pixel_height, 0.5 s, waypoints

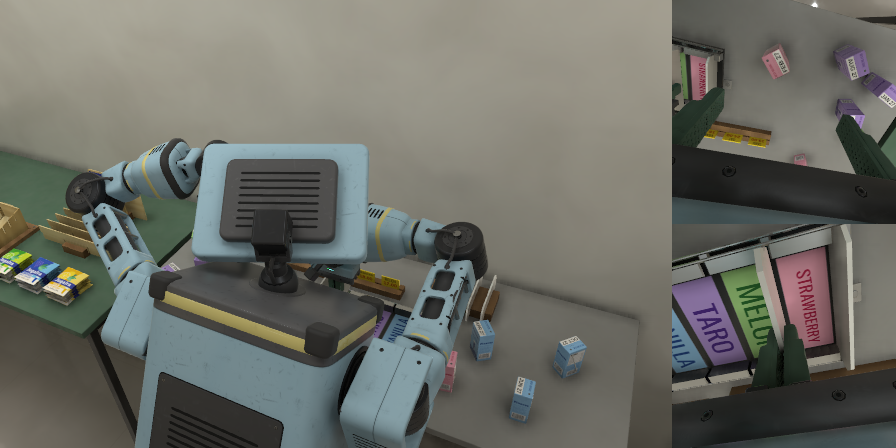R -46 1022 1050, 0 100 0, -90 0 43, 3. L -282 831 1053, 0 100 0, -90 0 43, 110. Base. Camera 1104, -3 61 80, 100 5 0

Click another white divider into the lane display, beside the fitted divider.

R336297074508500496497 L230238272 B500500500
